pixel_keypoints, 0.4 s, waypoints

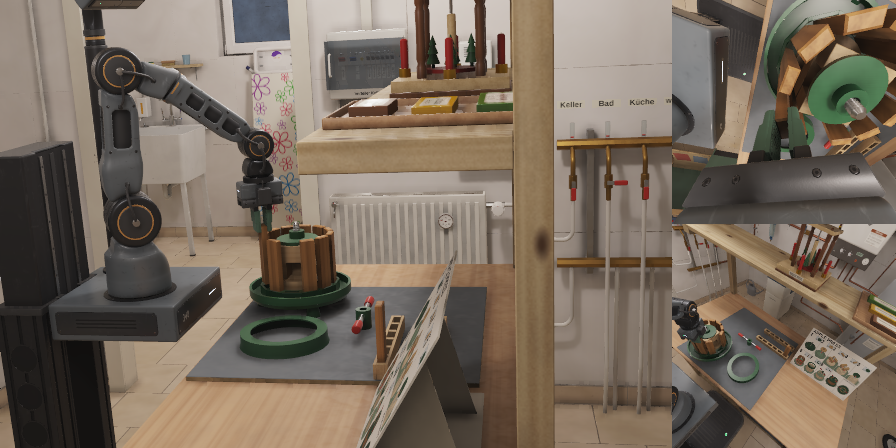R -169 3 2006, 6 97 23, 94 -13 31, 13. Base. Camera 657, -6 -97 -22

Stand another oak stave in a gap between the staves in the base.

R424438502422516503433513502 B500500500
